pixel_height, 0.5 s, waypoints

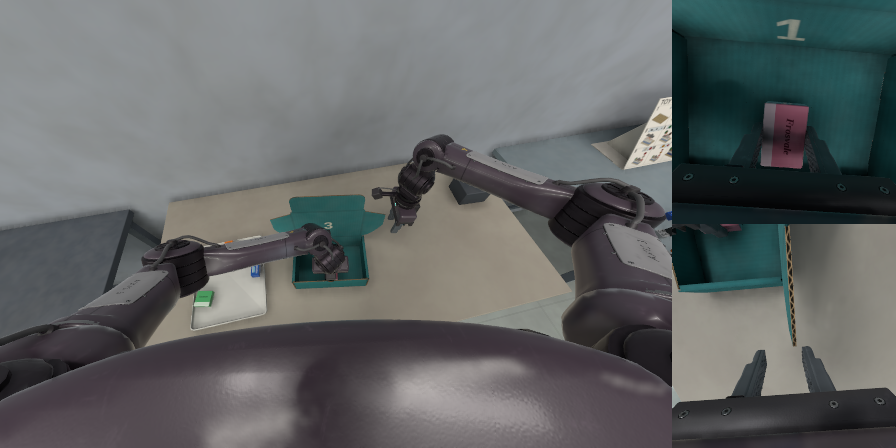R 186 625 383, -7 100 -1, -5 0 100, 40. L -19 764 277, -1 98 21, 100 0 4, 45. Base. Camera 791, 0 85 52, 100 0 0

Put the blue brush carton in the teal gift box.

R392222166500500500500 L330269022501500500514 B500500500
